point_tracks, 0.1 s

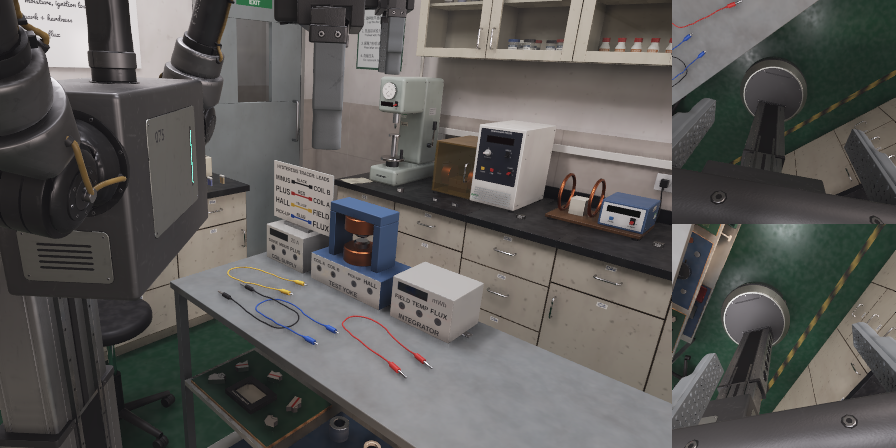R -6 -87 412, -4 94 33, -1 33 -95, 110. L 80 -240 732, -5 95 32, -1 32 -95, 110. Base. Camera 709, 4 -94 -32
0: (333.6, -36.4, 0.373)
1: (329.9, 112.9, 0.473)
2: (325.5, 132.8, 0.350)
10: (394.5, -23.6, 0.694)
11: (392.1, 64.7, 0.671)
12: (383.8, 63.9, 0.794)
base: (0.000, 0.000, 0.000)

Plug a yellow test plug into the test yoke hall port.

0: (334.3, -36.5, 0.373)
1: (330.3, 112.7, 0.473)
2: (326.1, 132.5, 0.351)
10: (399.5, -16.4, 0.702)
11: (397.1, 69.2, 0.673)
12: (384.4, 70.7, 0.798)
base: (0.000, 0.000, 0.001)
